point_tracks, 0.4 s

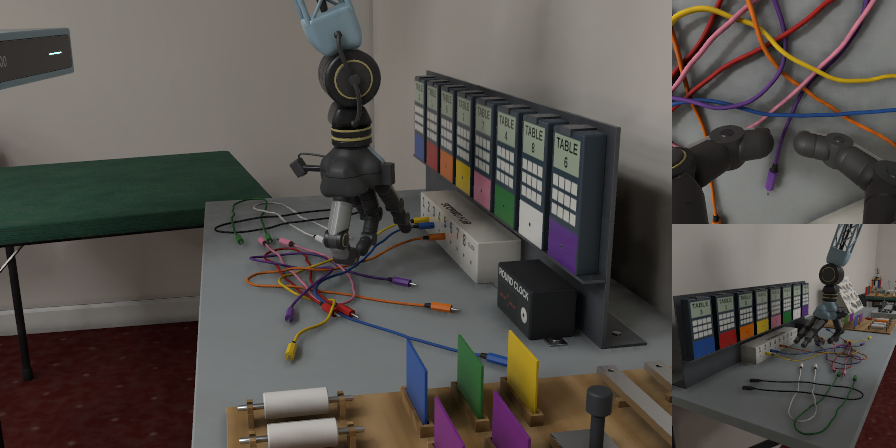R 33 50 1222, 5 95 31, 45 -30 84, 16, tips 0 -21 158, 30 124 157, 0 18 160, -30 124 157. Base. Camera 411, -3 -96 -27
0: (352.8, 180.3, 1.185)
1: (351.5, 259.0, 1.207)
2: (361.3, 251.2, 1.237)
3: (0.000, -0.021, 0.158)
4: (0.030, 0.124, 0.157)
5: (0.000, 0.018, 0.160)
6: (-0.030, 0.124, 0.157)
base: (0.000, 0.000, 0.000)

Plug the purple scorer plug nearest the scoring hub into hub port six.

0: (384.5, 196.4, 1.160)
1: (382.3, 276.4, 1.183)
2: (391.9, 268.2, 1.213)
3: (0.000, -0.019, 0.158)
6: (-0.030, 0.125, 0.157)
